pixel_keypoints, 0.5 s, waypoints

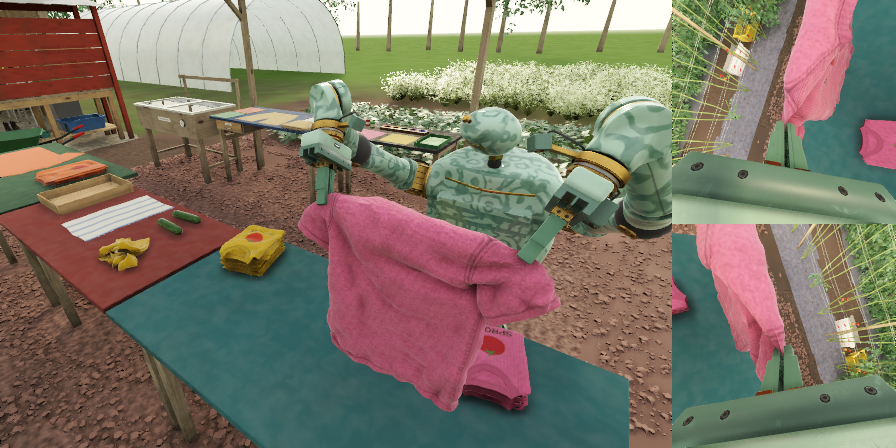R -23 -48 684, -5 98 -18, -58 -18 -79, 3. L 273 42 497, -58 80 16, 42 13 90, 2. Base. Camera 786, -2 -88 -48

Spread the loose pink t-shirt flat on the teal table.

R491376499492465503483460496 L748440499690543496690542504 B499464500
